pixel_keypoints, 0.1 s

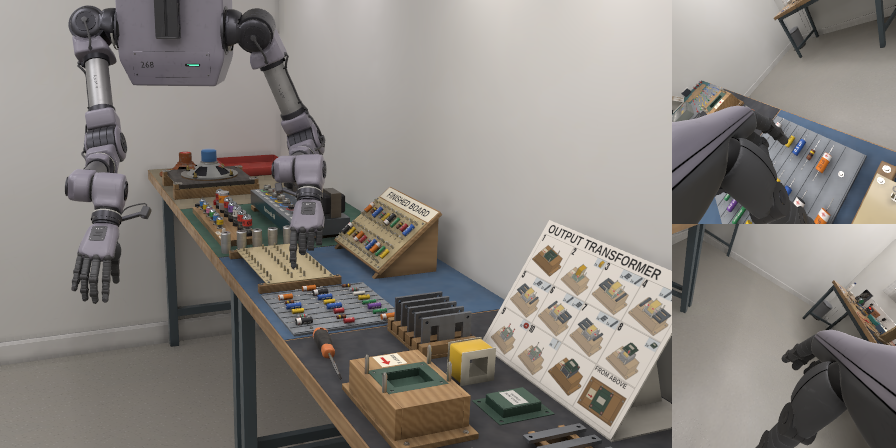R -498 139 1786, -2 96 27, -3 26 -96, 96, tips 15 -12 123, 26 105 124, 5 106 125, -16 106 122, -40 102 103. L -87 80 1982, -1 96 27, 8 -26 96, 61, tips 15 7 124, 25 -95 126, 5 -44 74, -11 -40 66, -27 -37 60. Base. Camera 1516, 1 -96 -27

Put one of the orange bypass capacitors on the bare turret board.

R270515500 L462478498466544495459556502t500489500i499510493m500500500r500500500l500500500 B500500500
